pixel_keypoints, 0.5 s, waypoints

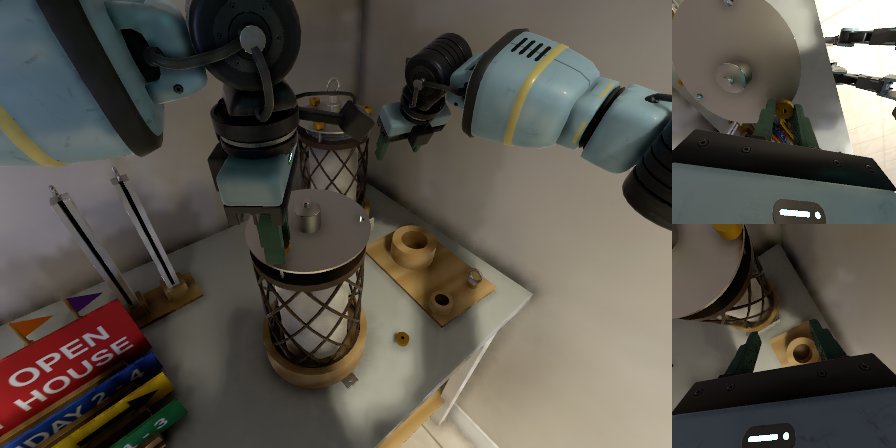R 125 -151 658, -9 33 94, 95 -26 19, 68. L -64 20 362, 0 75 66, -3 66 -75, 24. Base. Head -12 41. Camera 1355, 0 -75 -66

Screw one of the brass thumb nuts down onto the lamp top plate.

R580328500 L428397526440553532445521510 B500500500
